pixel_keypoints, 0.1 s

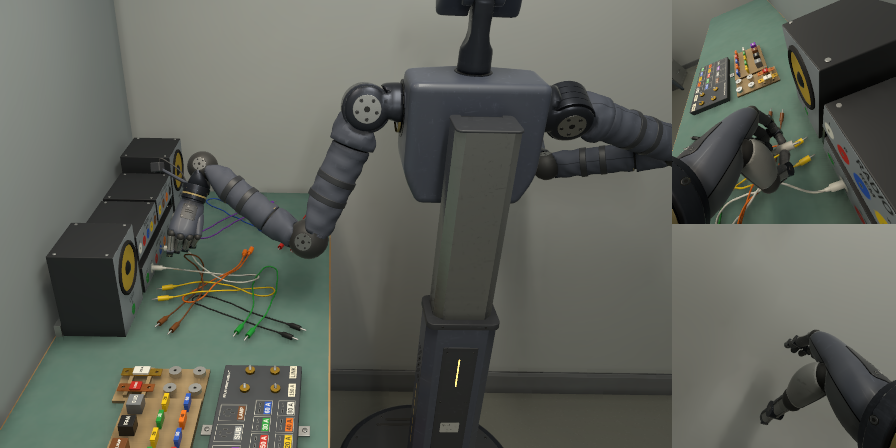R 531 -199 1894, -3 28 96, 0 -96 28, 96, tips 15 -12 123, 21 106 124, 4 106 125, -13 107 122, -28 104 102. L -399 69 1547, -36 78 51, -5 -56 83, 1, tips 17 -34 106, 19 -56 108, 7 -45 62, -10 -43 56, -22 -42 51. Base. Camera 929, 2 -88 -48

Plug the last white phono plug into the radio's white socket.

R690374500t500500500i500500500m500500500r500500500l500500500 L347482500336539498335544502t501492496i501508496m500500500r500500500l501501500 B500500500
